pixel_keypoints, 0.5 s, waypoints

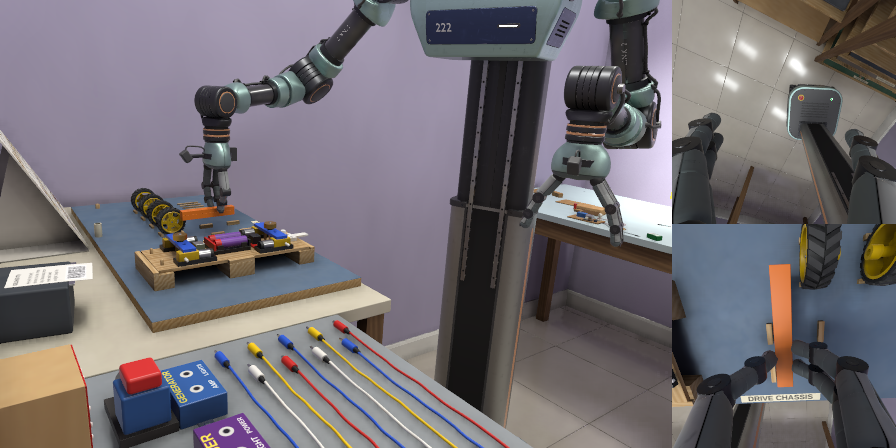R -275 -45 1218, -4 96 26, -56 -24 80, 13, tips 0 -15 145, 12 15 146, -12 15 146. L 405 6 905, -4 96 26, -81 -18 55, 126, tips 0 75 145, 12 -74 147, -12 -74 147. Base. Camera 379, 4 -96 -27

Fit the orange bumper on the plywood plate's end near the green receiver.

R381362490384442494380440486t500512495i500491496m500490496 L742401500 B500500500
